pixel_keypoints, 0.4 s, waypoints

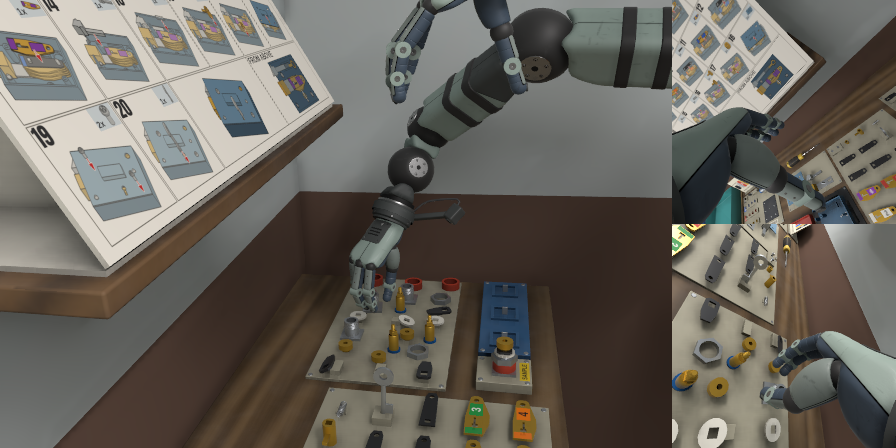R 64 112 980, 5 94 34, -70 28 -66, 25, tips 13 21 105, 20 58 105, 5 58 105, -8 34 55. L 103 -117 552, 6 94 34, 99 -3 -10, 81, tips 13 10 103, 18 -89 104, 3 -89 105, -11 -90 102. Base. Camera 1320, -6 -94 -34

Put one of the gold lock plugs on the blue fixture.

R554513466565620466547635468t500500500i500499500m500500500r500500500 L622102498 B500500500
